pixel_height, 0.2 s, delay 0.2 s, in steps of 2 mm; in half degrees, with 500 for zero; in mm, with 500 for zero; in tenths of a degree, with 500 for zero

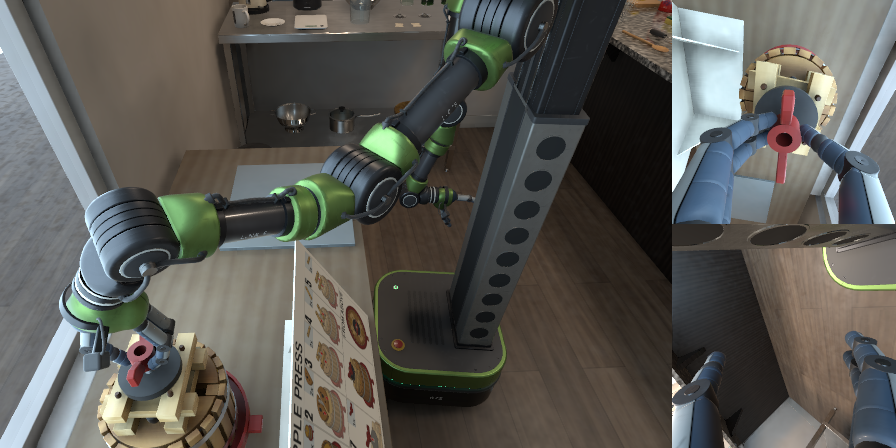R 473 1015 1201, 76 64 8, -65 75 12, 126, tips 0 -75 146, 12 74 147, -12 74 147. L -269 523 315, 4 100 3, -99 5 -13, 24, tips 0 24 145, 12 -16 146, -12 -19 147. Base. Camera 1604, 0 67 75, 100 0 0

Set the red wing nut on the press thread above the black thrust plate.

R463211294500500500500t500500500i500500500m500500500 L140354540500529500485t500480493i500515494m500523490 B500500500
